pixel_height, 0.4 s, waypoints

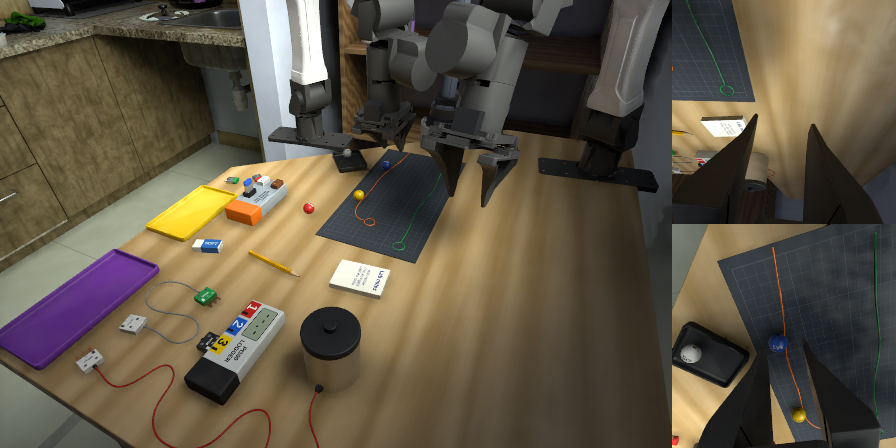R 97 355 721, 2 100 1, 86 -2 -51, 32. L 174 316 476, -22 93 -30, 77 -2 -63, 45. Camera 411, -3 60 80, 100 4 0

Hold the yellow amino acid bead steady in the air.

R382164028500496500501
